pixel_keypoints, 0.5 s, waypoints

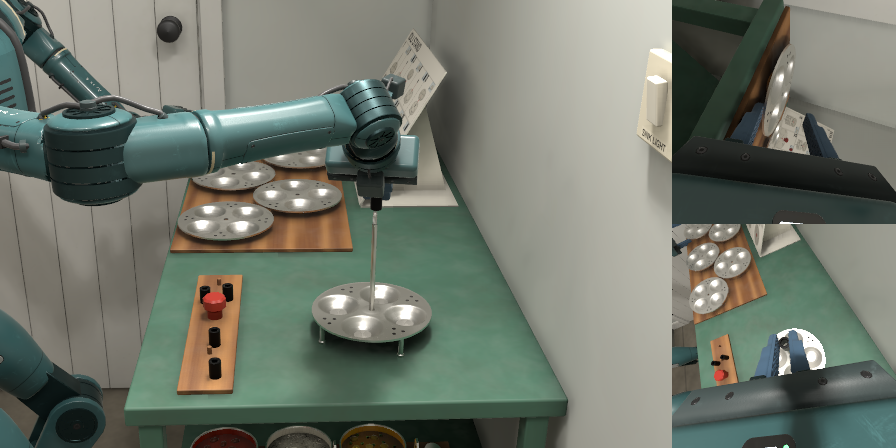R 54 -46 1148, 9 37 93, 99 6 -12, 14. L -279 -196 1905, 69 -3 73, 21 -95 -23, 56. Base. Camera 628, 2 -92 -40

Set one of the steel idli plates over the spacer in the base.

R534406506532463504546465506 L332363503378356506376376500 B500500500
